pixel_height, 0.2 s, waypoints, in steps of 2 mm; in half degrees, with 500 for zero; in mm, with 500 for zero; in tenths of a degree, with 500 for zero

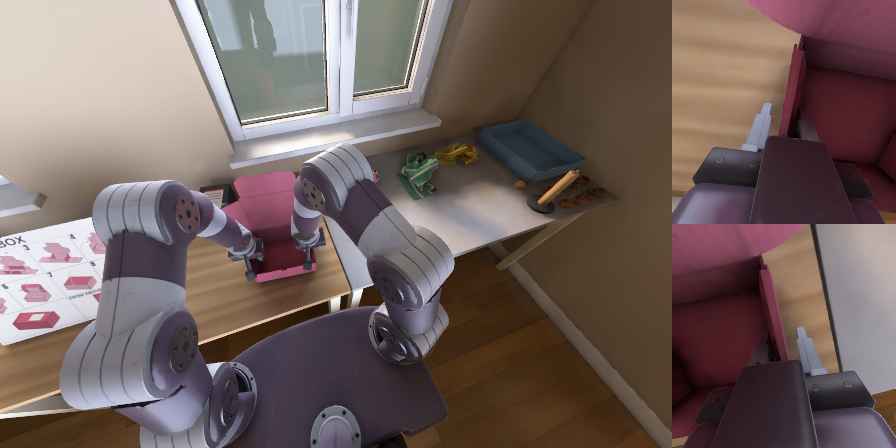R -82 692 402, 1 96 27, 98 -7 21, 36. L -282 691 360, -12 96 24, 98 7 21, 36. Base. Camera 1514, 0 81 59, 100 0 0

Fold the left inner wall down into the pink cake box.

R312245411515499499499 L253256410513501507499 B500500500
